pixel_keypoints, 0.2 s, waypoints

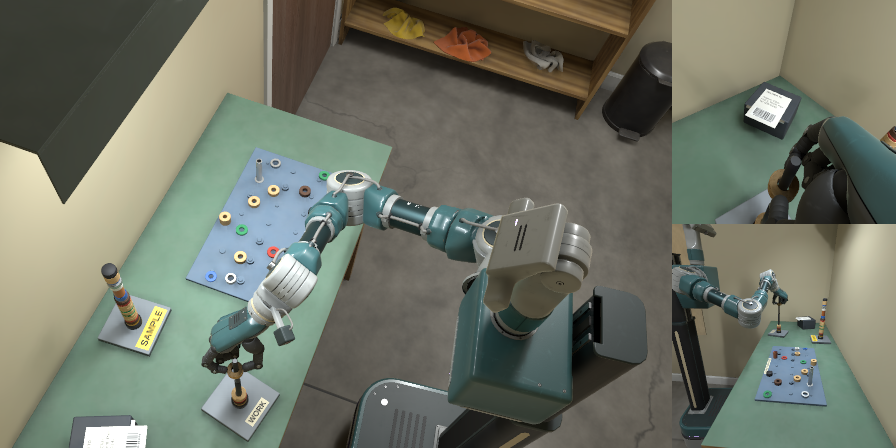R -185 271 1132, -3 82 58, -99 6 -14, 15, tips 17 26 107, 17 66 108, 6 45 63, -10 43 56, -22 42 51. Camera 1332, 10 -52 -85

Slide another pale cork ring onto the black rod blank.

R396660531405727528394729530t499505497i501493497m500499501r500499500l501500500
